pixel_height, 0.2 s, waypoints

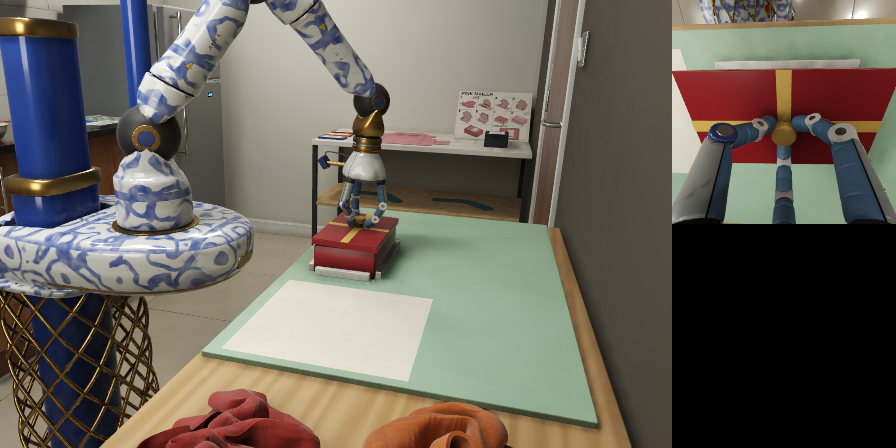R 56 328 1123, -7 100 -3, 73 7 68, 22, tips 0 -19 146, 17 9 146, -17 10 146. Base. Camera 424, 1 29 96, 100 -2 0

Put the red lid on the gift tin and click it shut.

R358220093501500497485t500512495i485491492m515492493 B500500500
